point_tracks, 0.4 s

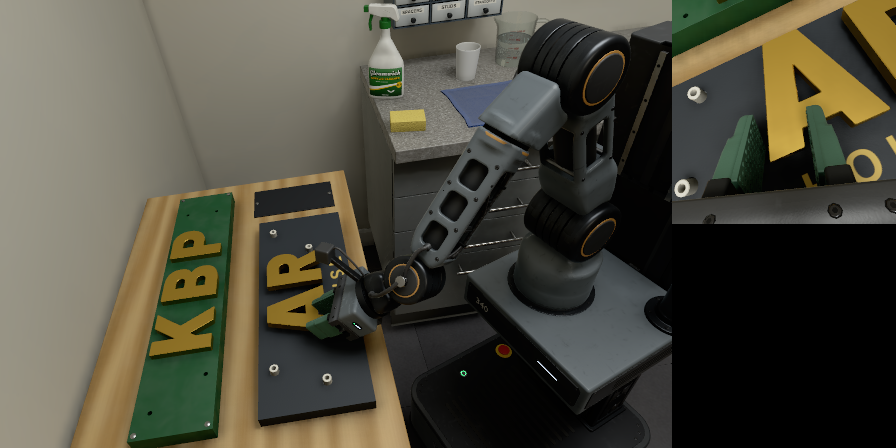R -24 156 767, -73 42 54, 17 -65 74, 36. Base. Camera 1523, -9 -75 -65
0: (377.1, 292.5, 0.702)
1: (317.2, 330.6, 0.746)
2: (323.6, 303.6, 0.787)
base: (0.000, 0.000, 0.000)

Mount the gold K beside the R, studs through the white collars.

0: (376.8, 286.8, 0.697)
1: (316.3, 325.8, 0.740)
2: (322.5, 299.2, 0.781)
